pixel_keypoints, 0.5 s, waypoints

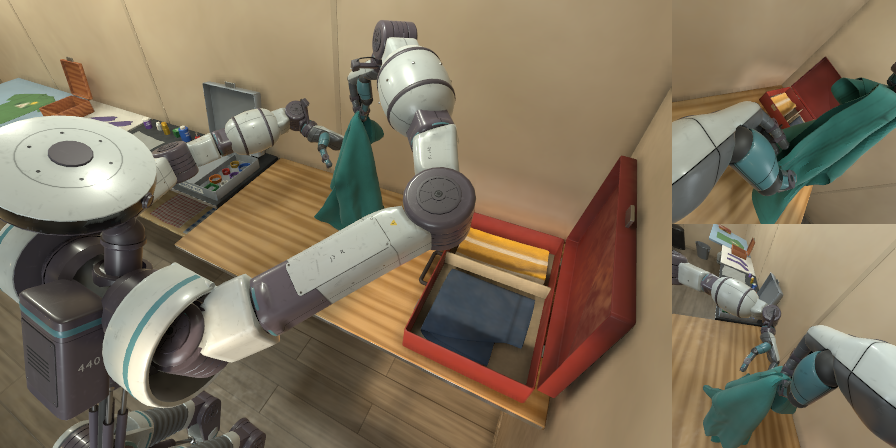R 74 -316 1061, 4 74 67, -41 -60 69, 0, tips 21 51 151, 25 71 154, 5 65 152. L 5 -203 1245, 14 86 -48, -94 -4 -35, 39, tips 22 -28 153, 30 -88 155, 6 -88 154. Base. Camera 1006, -4 -74 -67

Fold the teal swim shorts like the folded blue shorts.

R525272499526337499523333499t506530486i504476490m501492496 L498373497493412496512414498t500503500i500497500m500497500 B500500500
